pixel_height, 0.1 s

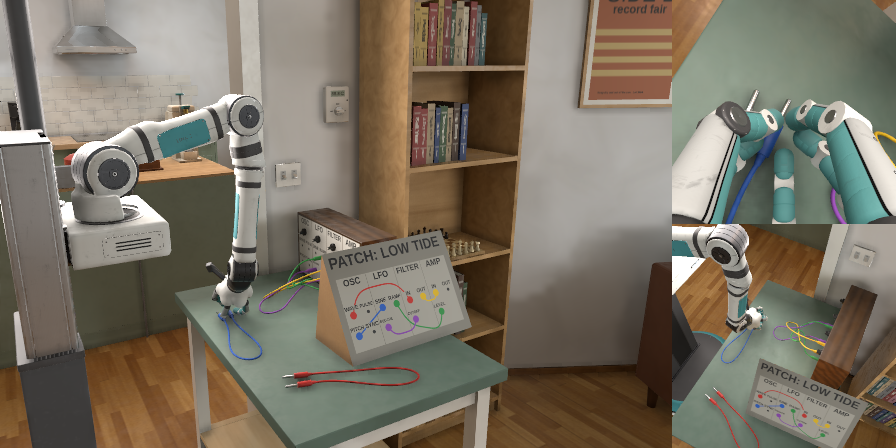R -331 694 1594, -30 69 65, 95 22 20, 22, tips 0 -14 147, 15 -5 146, 9 13 147, -16 22 147, -25 -8 147. Base. Camera 735, 0 27 96, 100 1 0

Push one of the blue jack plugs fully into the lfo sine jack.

R229305033500501500501t500500500i500500500m500500500r500500500l499500500 B500500500
